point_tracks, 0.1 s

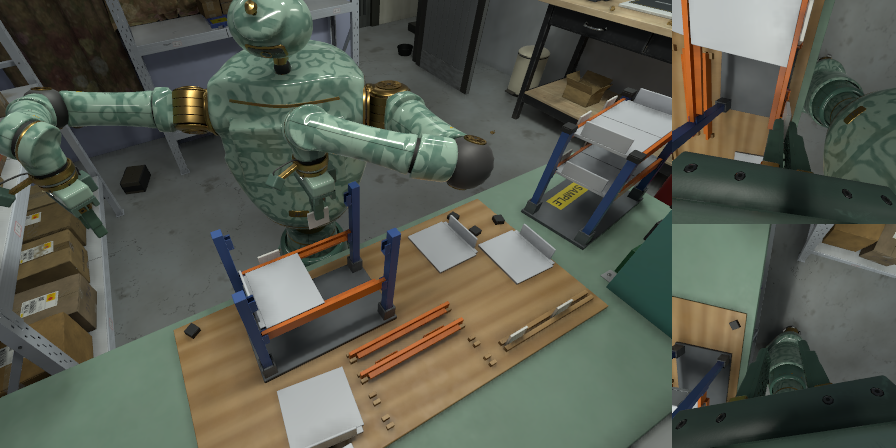R -504 5 754, 5 70 71, -81 -39 44, 36. L -40 -26 794, 6 70 72, -44 -62 64, 4. Base. Camera 813, -5 -70 -71
0: (59.3, 180.5, 0.668)
1: (100.4, 230.9, 0.742)
2: (86.5, 220.2, 0.766)
10: (310.8, 167.3, 0.708)
11: (314.5, 208.1, 0.801)
12: (319.0, 214.7, 0.786)
base: (0.000, 0.000, 0.000)

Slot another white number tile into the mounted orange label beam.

0: (59.4, 180.3, 0.669)
1: (100.4, 230.7, 0.742)
2: (86.5, 220.0, 0.767)
10: (312.6, 181.6, 0.734)
11: (316.3, 220.0, 0.826)
12: (319.9, 225.5, 0.814)
